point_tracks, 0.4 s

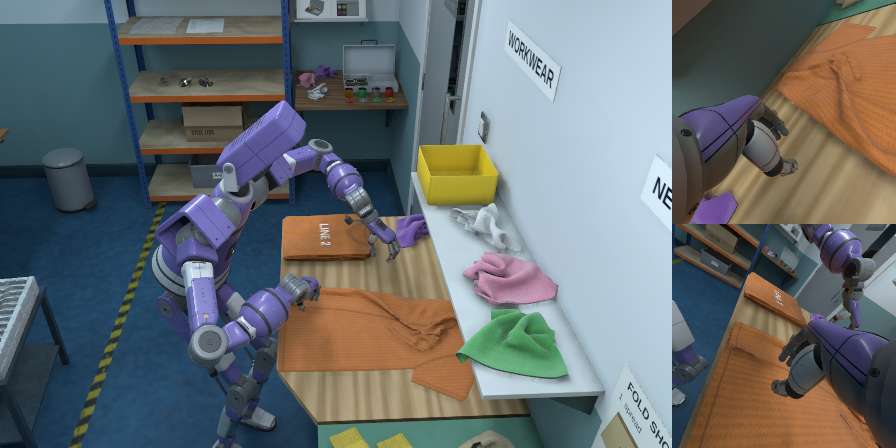R -97 251 1878, 6 72 70, 28 -68 68, 32, tips 15 24 124, 21 71 125, 4 70 125, -13 71 122. L 160 113 2067, -1 83 56, -90 -26 36, 41, tips 15 -19 124, 21 -75 125, 4 -76 125, -13 -76 122. Base. Camera 2141, 1 -83 -56
0: (301.1, 277.1, 1.795)
1: (302.1, 307.9, 1.861)
2: (307.3, 295.4, 1.896)
3: (0.015, 0.024, 0.124)
4: (0.021, 0.071, 0.125)
5: (0.004, 0.070, 0.125)
6: (-0.013, 0.071, 0.122)
10: (382.7, 226.9, 2.000)
11: (372.6, 252.7, 2.078)
12: (388.8, 257.5, 2.056)
13: (0.015, -0.019, 0.124)
14: (0.021, -0.075, 0.125)
15: (0.004, -0.076, 0.125)
16: (-0.013, -0.076, 0.122)
base: (0.000, 0.000, 0.000)

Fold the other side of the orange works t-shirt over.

0: (301.9, 272.0, 1.829)
1: (302.0, 304.0, 1.888)
2: (306.0, 292.2, 1.926)
5: (0.004, 0.071, 0.125)
10: (391.4, 242.5, 1.942)
11: (381.1, 268.0, 2.022)
12: (397.5, 273.8, 1.997)
13: (0.015, -0.018, 0.124)
